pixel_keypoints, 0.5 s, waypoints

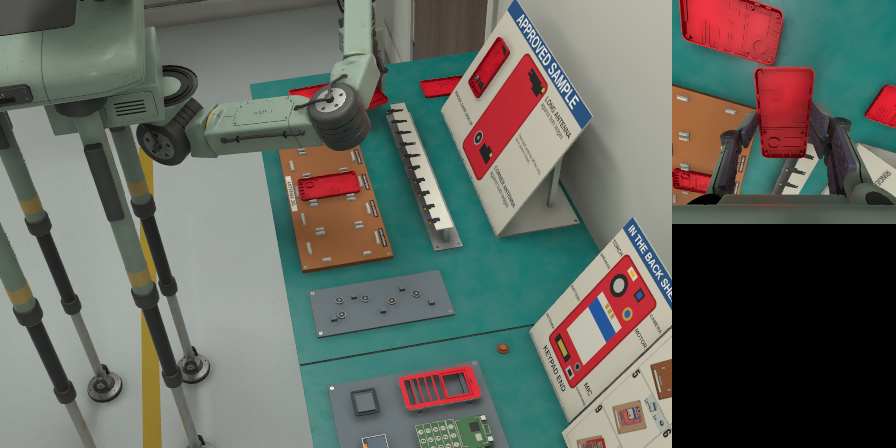R 61 -310 1929, 6 72 70, 89 -36 29, 64. Base. Camera 1203, -5 -72 -70

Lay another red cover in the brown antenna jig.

R512270456498338467532340449 B500500500
